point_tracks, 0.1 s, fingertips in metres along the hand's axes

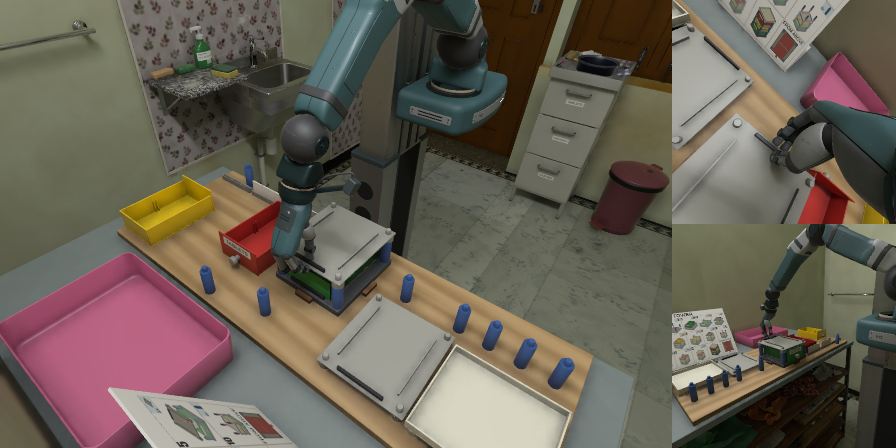R -58 69 757, 22 54 81, -59 74 -33, 7, tips 15 36 124, 23 58 125, 6 58 125. Base. Camera 1486, 2 -78 -63
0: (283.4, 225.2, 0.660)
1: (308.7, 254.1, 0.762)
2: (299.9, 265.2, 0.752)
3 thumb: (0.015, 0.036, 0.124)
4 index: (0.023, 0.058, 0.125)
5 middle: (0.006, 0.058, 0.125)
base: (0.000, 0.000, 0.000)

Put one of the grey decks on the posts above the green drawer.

0: (283.4, 225.2, 0.660)
1: (309.1, 253.6, 0.762)
2: (299.6, 265.6, 0.752)
3 thumb: (0.015, 0.034, 0.124)
4 index: (0.023, 0.060, 0.125)
5 middle: (0.006, 0.060, 0.125)
